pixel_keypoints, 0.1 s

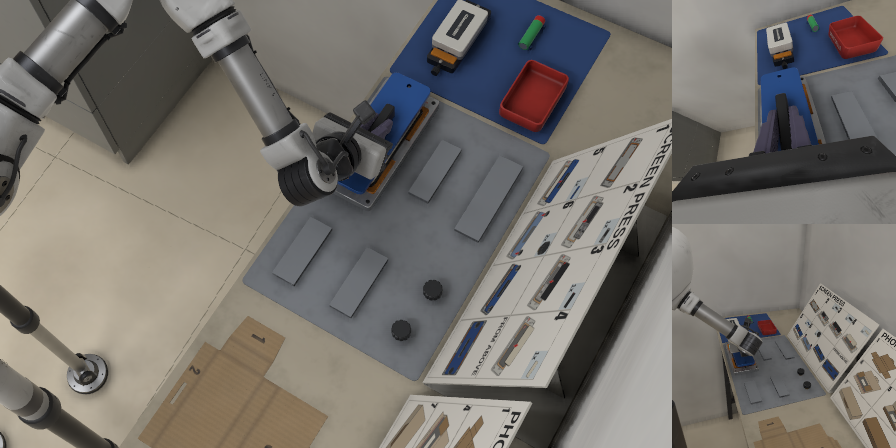R 67 -157 1421, 47 -42 78, 85 46 -27, 16. Base. Camera 1278, -6 -43 -90

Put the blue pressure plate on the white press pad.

R506395505534349504549360505
